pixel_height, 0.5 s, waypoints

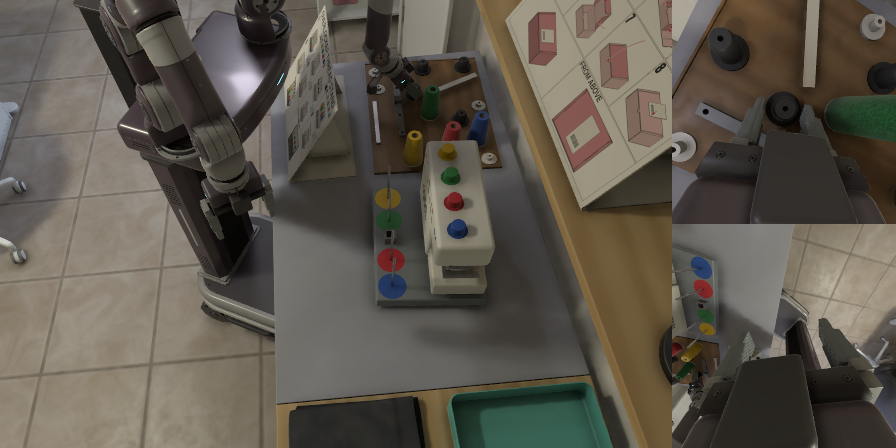R -214 849 578, 0 100 0, -89 0 -46, 94. L 180 1193 1284, 52 83 20, 35 0 -94, 52. Base. Camera 1226, -4 83 55, 100 5 0

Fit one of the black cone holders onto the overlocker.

R243218377500500500500 L412087033500500500476 B500500500
